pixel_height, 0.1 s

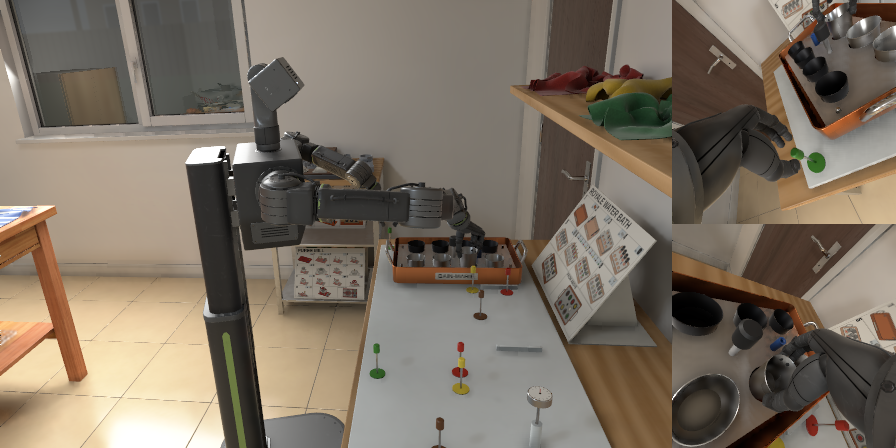R 357 621 1375, 0 100 0, 85 0 53, 48, tips 13 8 104, 20 67 105, 5 68 105, -9 36 47, -18 35 43. L 146 607 1614, -1 100 0, -100 -1 -2, 25, tips 13 -21 104, 20 -59 105, 5 -58 105, -8 -34 56, -18 -33 50. Base. Camera 709, -2 35 94, 100 6 0

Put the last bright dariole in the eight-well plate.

R467257068500500500486t500504500i499498500m500497499r500499500l501499501 L388227083500500500492t500497500i500505500m500505500r501500500l500500500 B500500500
